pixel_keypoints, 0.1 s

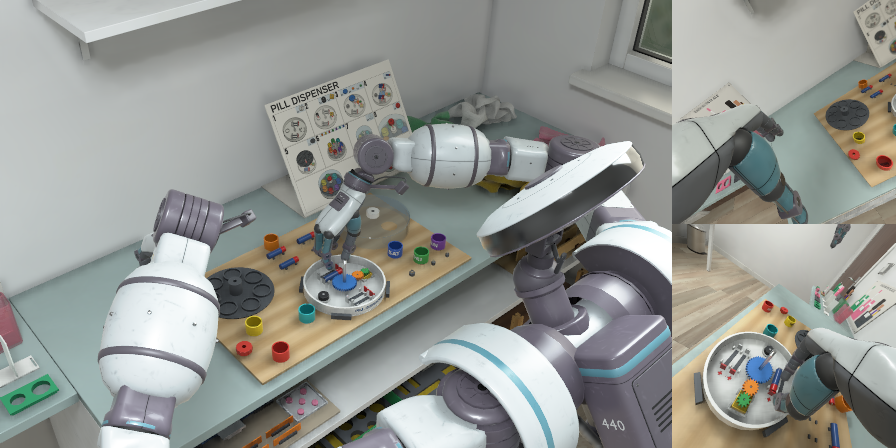R 3 78 1731, -1 81 58, -78 36 -51, 12, tips 22 35 153, 23 82 155, 8 54 93. L -267 117 1289, 0 81 59, 65 45 -61, 119, tips 22 14 152, 30 -130 154, 6 -130 154. Base. Camera 1147, 0 -80 -59

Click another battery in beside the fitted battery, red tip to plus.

R487477501494537502480546500t500497500i500503499m500500500 L333518500 B500500500
